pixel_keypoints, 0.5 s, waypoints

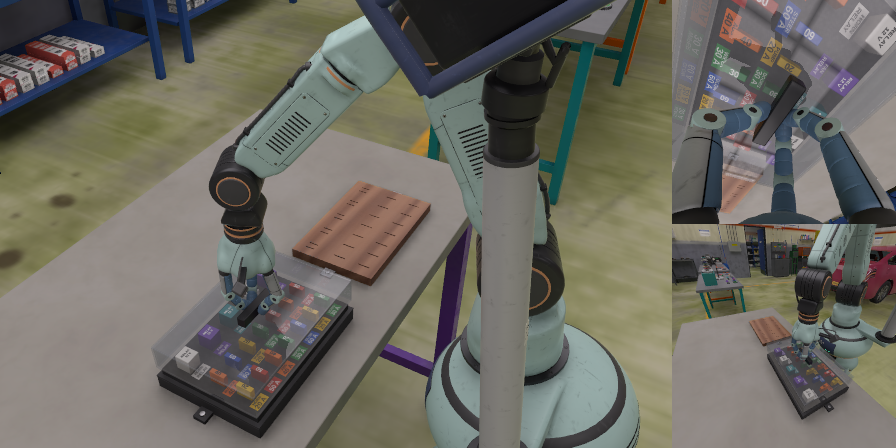R -141 130 1122, -1 79 62, -87 -31 38, 6, tips 0 -23 145, 3 2 146, -6 3 145. Base. Camera 904, 0 -79 -62

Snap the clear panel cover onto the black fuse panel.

R410549512433641504399618519t500537474i460476448m540477451 B499500500
